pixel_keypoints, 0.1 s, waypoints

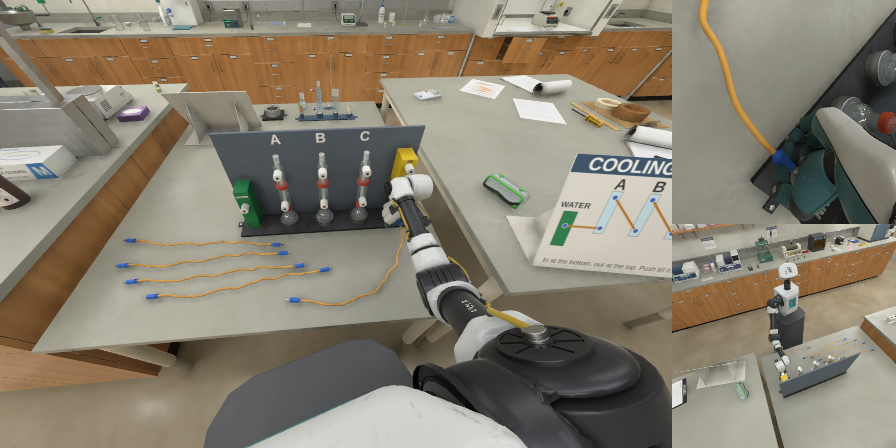R 242 -6 866, 44 26 86, -87 38 33, 3, tips 17 33 107, 19 57 109, 7 45 63, -10 43 56, -22 42 51. Base. Head -19 49. Camera 708, 1 -64 -77

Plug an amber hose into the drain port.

R554482499563496502559497498t499505497i502486490m500500499r500501499l500500500 B500500500 E496500
